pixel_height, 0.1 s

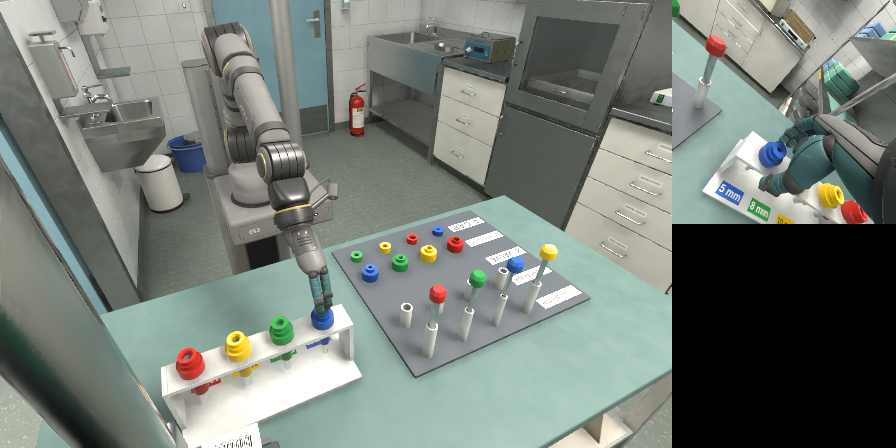R -42 434 422, 5 100 1, 28 0 -96, 53, tips 13 8 105, 18 71 105, 4 76 106. Base. Camera 595, -2 58 82, 100 3 0

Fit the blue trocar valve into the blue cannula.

R322281178500498500512t500493500i500506500m500503499 B500500500
